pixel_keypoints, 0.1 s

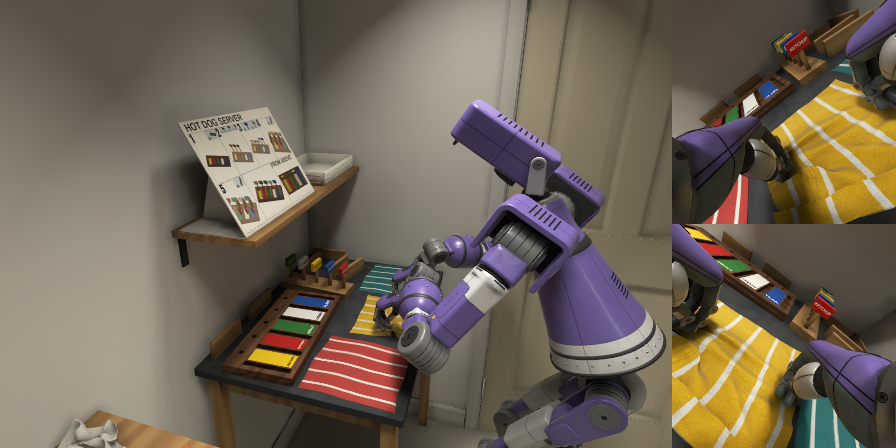R 235 266 1509, 3 94 34, -93 -10 36, 0, tips 13 74 109, 21 48 121, 5 43 119, -13 55 122. L 170 322 1364, 2 94 34, 92 11 -37, 0, tips 14 -63 116, 21 -51 121, 5 -44 117, -13 -59 122. Base. Camera 792, -2 -94 -34

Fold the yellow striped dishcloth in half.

R566559497573606493557603501t499447514i501524504m499530506r500518500 L553593496560645492544640501t501542508i501480504m499472508r500485500 B500500500
